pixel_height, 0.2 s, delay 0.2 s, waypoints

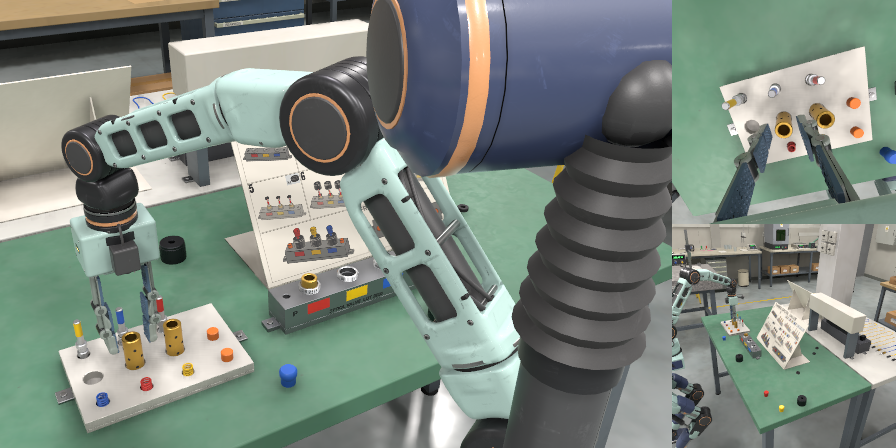R -277 618 756, -1 100 0, 86 0 52, 42. Base. Camera 695, 1 50 87, 100 -2 0

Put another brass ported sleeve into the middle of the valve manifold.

R129331076500500500460 B500500500
